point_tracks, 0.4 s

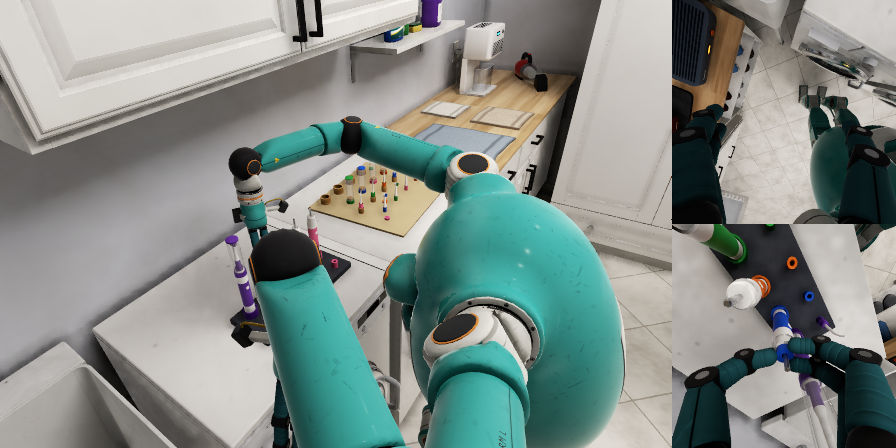R -187 75 1001, 4 88 48, 40 43 -81, 9, tips 0 -15 130, 12 12 130, -12 11 131. L -35 236 545, 7 83 55, 26 -55 80, 126, tips 0 75 145, 12 -74 147, -12 -74 147. Base. Camera 772, -7 -83 -55
0: (251.9, 209.8, 0.944)
1: (257.2, 250.5, 1.013)
2: (260.1, 256.4, 0.989)
3: (0.000, -0.015, 0.130)
4: (0.012, 0.012, 0.130)
5: (-0.012, 0.011, 0.131)
10: (298.1, 338.5, 0.480)
11: (324.2, 355.6, 0.604)
12: (290.2, 454.1, 0.487)
13: (0.000, 0.075, 0.145)
14: (0.012, -0.074, 0.147)
15: (-0.012, -0.074, 0.147)
base: (0.000, 0.000, 0.000)

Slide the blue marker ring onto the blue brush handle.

0: (251.5, 208.1, 0.941)
1: (256.0, 247.3, 1.018)
2: (260.7, 256.7, 0.980)
3: (0.000, -0.023, 0.129)
4: (0.012, 0.021, 0.131)
5: (-0.012, 0.022, 0.131)
10: (298.1, 338.4, 0.480)
11: (324.1, 355.5, 0.604)
12: (290.2, 454.0, 0.487)
